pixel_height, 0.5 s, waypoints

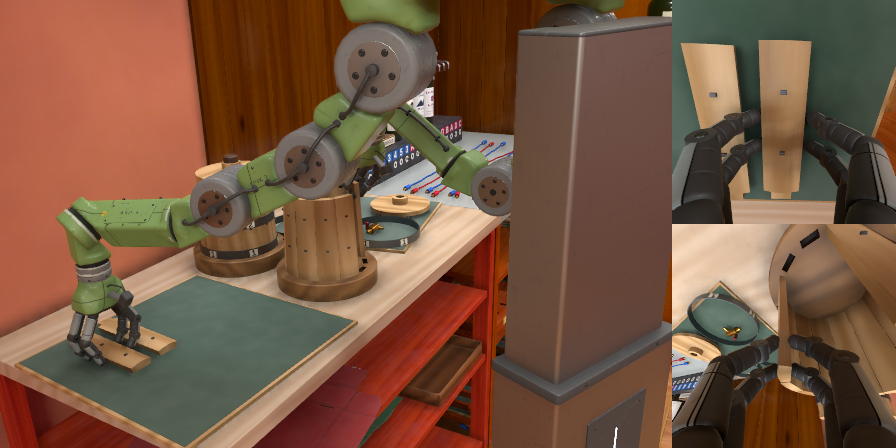R 18 435 1444, -25 87 42, -82 4 -57, 6, tips 18 -10 145, 18 12 146, -18 12 146, -18 -11 146. L -459 620 1086, 0 100 0, -58 0 -82, 49, tips 19 32 146, 18 -33 146, -18 -33 146, -18 33 146. Base. Camera 643, -2 34 94, 100 5 0

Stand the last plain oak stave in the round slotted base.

R353186211500500500511t500492500i500508500m500508500r500492500 L108348023500500500490t500496500i500509500m500507500r500495500 B500500500
